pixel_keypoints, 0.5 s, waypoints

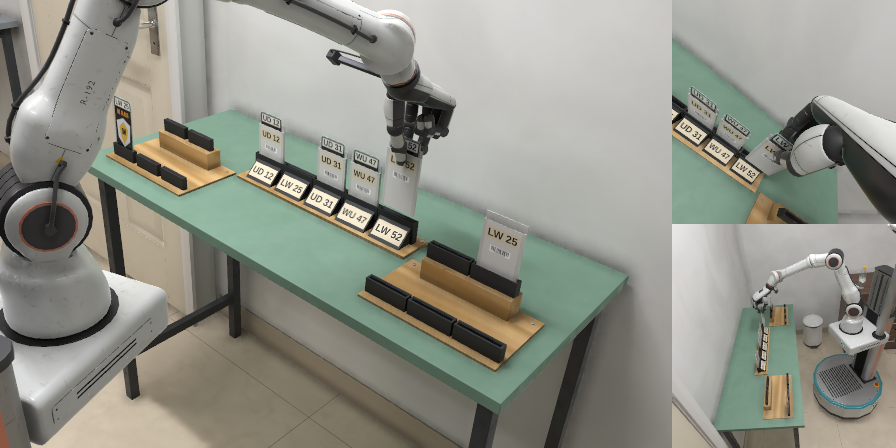R 133 -137 1370, -3 84 54, 58 -42 70, 0, tips 22 56 176, 31 77 178, 4 75 177, -13 58 84, -29 54 77. Base. Camera 770, 5 -86 -50

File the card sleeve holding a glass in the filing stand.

R574302515566391515571385515t503539482i498481492m503481489r500500500l501500500 B500500500
